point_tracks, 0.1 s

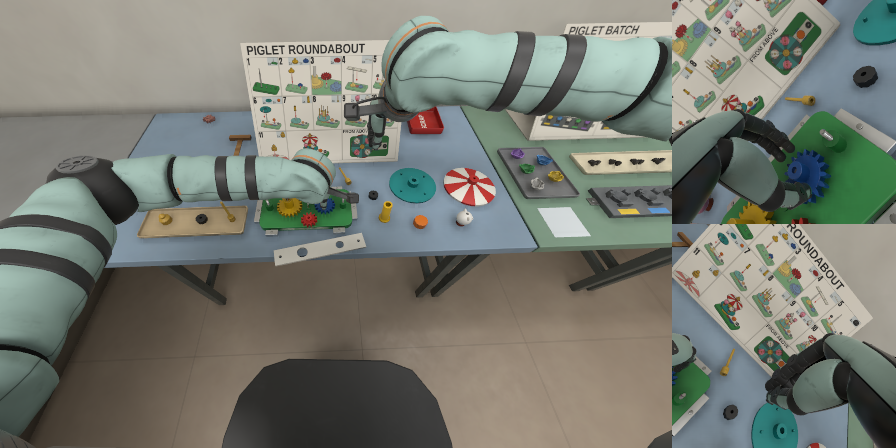R 78 -160 471, -1 56 83, -5 -83 56, 0, tips 13 36 104, 20 42 105, 5 42 105. L -28 -64 598, 0 54 84, -4 84 -54, 34, tips 13 -16 104, 20 -63 106, 5 -63 105. Base. Head 1 46. Camera 518, 0 -54 -84
0: (385.6, 77.1, 0.371)
1: (375.2, 145.2, 0.466)
2: (373.8, 138.7, 0.477)
3: (0.013, 0.036, 0.104)
4: (0.020, 0.042, 0.105)
5: (0.005, 0.042, 0.105)
10: (321.3, 161.1, 0.498)
11: (323.0, 206.1, 0.584)
12: (324.4, 189.3, 0.613)
13: (0.013, -0.016, 0.104)
14: (0.020, -0.063, 0.106)
15: (0.005, -0.063, 0.105)
base: (0.000, 0.000, 0.000)
head: (0.017, 0.803)

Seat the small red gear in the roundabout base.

0: (385.5, 77.2, 0.371)
1: (375.2, 145.2, 0.466)
2: (373.8, 138.7, 0.477)
3: (0.013, 0.039, 0.103)
4: (0.019, 0.040, 0.104)
5: (0.005, 0.040, 0.104)
10: (320.8, 157.9, 0.490)
11: (322.6, 204.0, 0.576)
12: (324.0, 187.1, 0.605)
14: (0.020, -0.062, 0.105)
15: (0.005, -0.062, 0.105)
